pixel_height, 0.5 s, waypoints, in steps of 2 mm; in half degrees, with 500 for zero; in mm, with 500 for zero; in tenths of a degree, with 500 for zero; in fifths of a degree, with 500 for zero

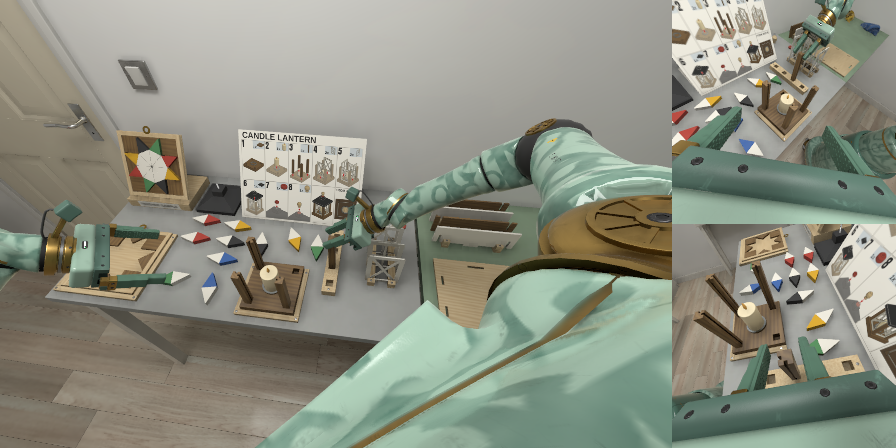R -17 580 456, -78 62 9, 12 0 99, 39. L -363 460 317, 72 58 39, 47 1 -88, 110. Base. Head -38 49. Camera 1544, 0 76 66, 100 0 0

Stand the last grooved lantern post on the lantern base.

R328241472501501500500 L154254542 B500500500 E501500
